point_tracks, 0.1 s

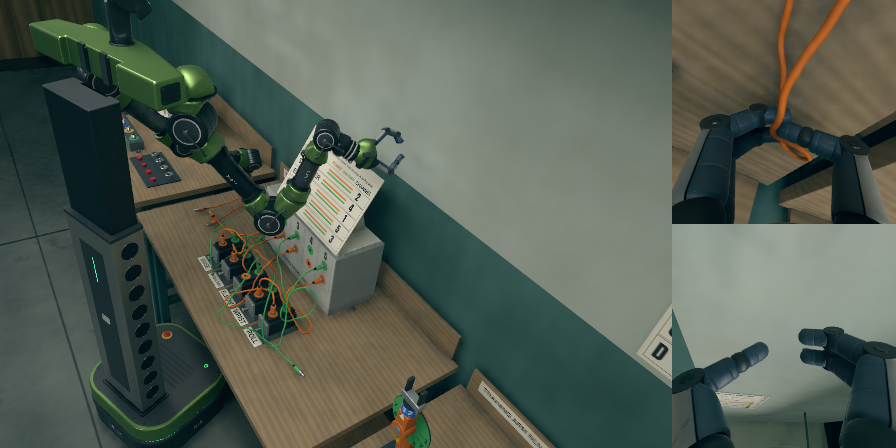R 200 -225 1505, 97 -17 17, -14 -97 -21, 30, tips 0 -24 129, 12 22 130, -12 23 130. L -417 -131 2364, 3 75 66, -89 -28 36, 0, tips 0 0 124, 12 -2 128, -12 -4 129. Base. Camera 1359, 11 -80 -59
0: (363.4, 153.3, 1.484)
1: (403.0, 155.6, 1.510)
2: (401.2, 138.8, 1.500)
3: (0.000, -0.024, 0.129)
4: (0.012, 0.022, 0.130)
5: (-0.012, 0.023, 0.130)
10: (241.8, 174.1, 2.285)
11: (244.0, 194.4, 2.368)
12: (247.6, 195.5, 2.361)
13: (0.000, 0.000, 0.124)
14: (0.012, -0.002, 0.128)
15: (-0.012, -0.004, 0.129)
base: (0.000, 0.000, 0.000)

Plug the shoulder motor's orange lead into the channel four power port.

0: (363.5, 153.3, 1.485)
1: (403.2, 155.6, 1.510)
2: (401.4, 138.9, 1.500)
4: (0.012, 0.023, 0.130)
10: (241.9, 174.0, 2.285)
11: (244.1, 194.3, 2.368)
12: (247.7, 195.5, 2.361)
13: (0.000, -0.011, 0.115)
14: (0.012, 0.009, 0.121)
15: (-0.012, 0.010, 0.120)
